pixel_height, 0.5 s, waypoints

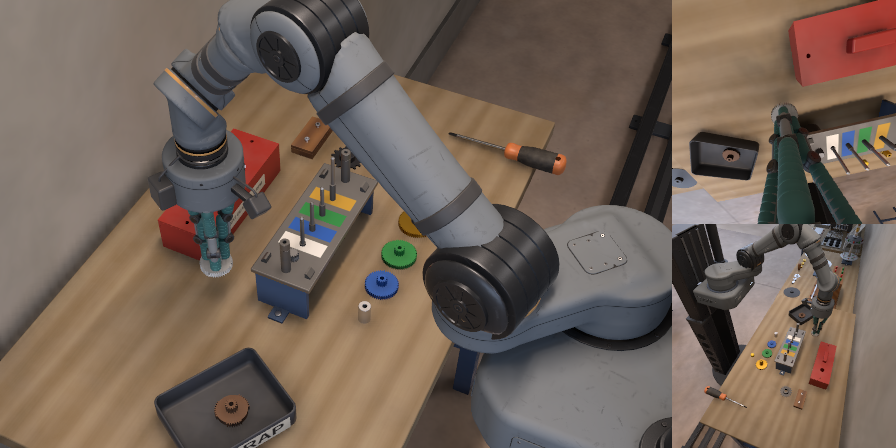R -164 973 822, -1 100 0, -8 0 100, 11. Base. Camera 1059, 0 74 67, 100 0 0

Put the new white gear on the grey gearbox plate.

R291198169500500499495 B500500500
